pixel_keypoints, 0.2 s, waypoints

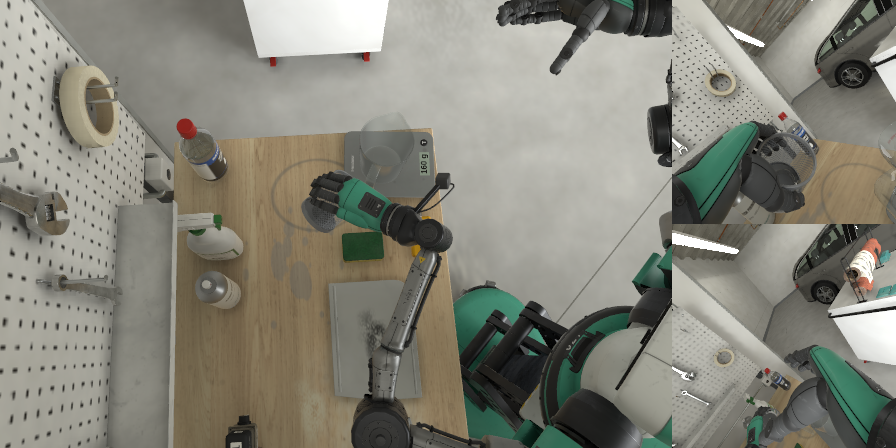R 284 -271 718, -81 58 11, -53 -80 29, 96, tips 15 -12 123, 21 106 124, 4 106 125, -13 107 122, -28 104 102. L 4 -55 954, -45 -3 89, 74 54 40, 70, tips 15 -3 125, 21 -87 125, 4 -90 125, -12 -87 122, -27 -88 109. Camera 2047, 0 -24 -97

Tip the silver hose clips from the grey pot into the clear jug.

R764147500 L539393523519426514496384527t499467497i499517499m501513499r500505500l500500500
